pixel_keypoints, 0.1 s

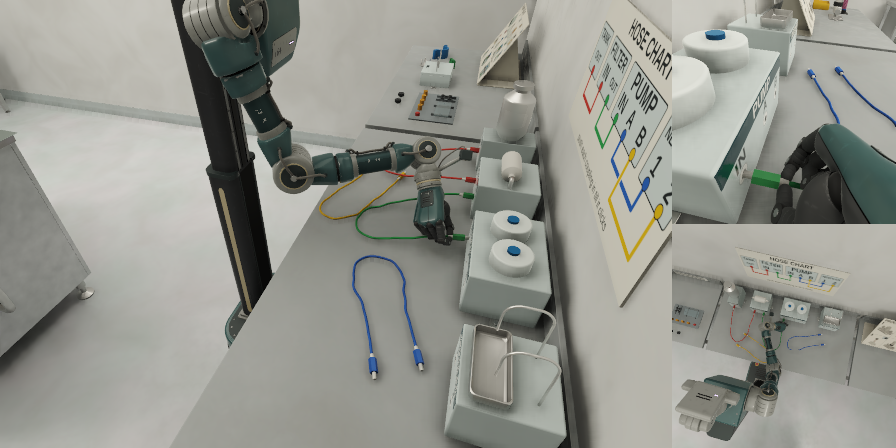R 277 41 969, 49 79 37, -43 59 -68, 0, tips 16 38 106, 19 54 107, 6 46 63, -10 44 55, -22 42 51. Base. Camera 687, -2 -77 -64

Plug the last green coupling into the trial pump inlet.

R600456490614515497613523497t503516491i503485491m500500500r500500500l500500501 B500500500
